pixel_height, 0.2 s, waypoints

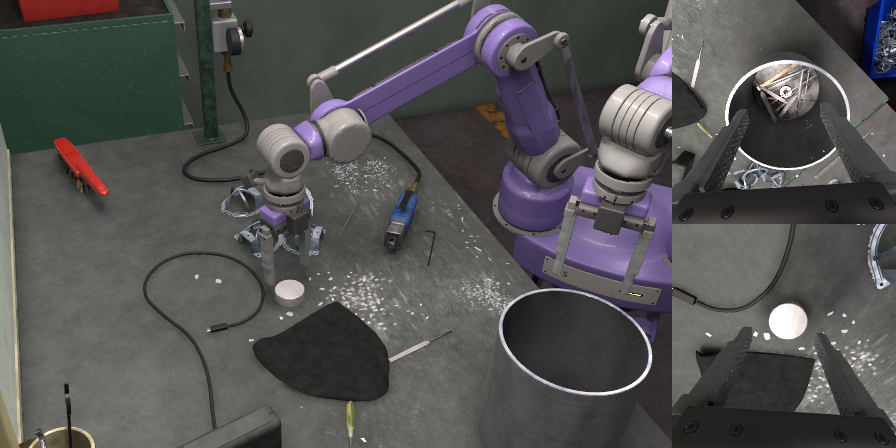R -59 866 1047, 2 100 -2, 72 -1 70, 70. L 372 662 802, 0 100 0, 91 0 -42, 80. Camera 940, 2 59 81, 100 -3 0

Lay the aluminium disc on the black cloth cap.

R288266071502490502500 L591273278
